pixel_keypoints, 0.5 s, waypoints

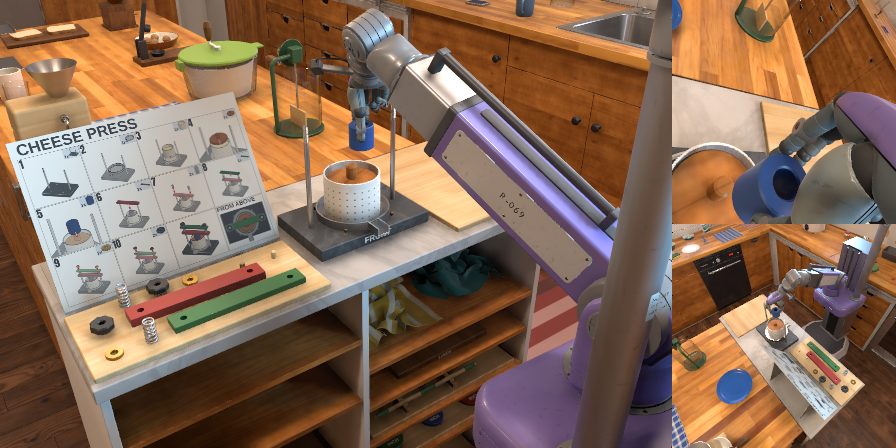R 47 -181 1263, 4 86 50, 2 -50 86, 41, tips 15 15 122, 24 71 123, 6 71 123, -8 29 64, -17 31 56. Camera 698, -3 -86 -50

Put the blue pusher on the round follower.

R512291522514388527513374516t501516497i499492499m500492498r500500499l500500501
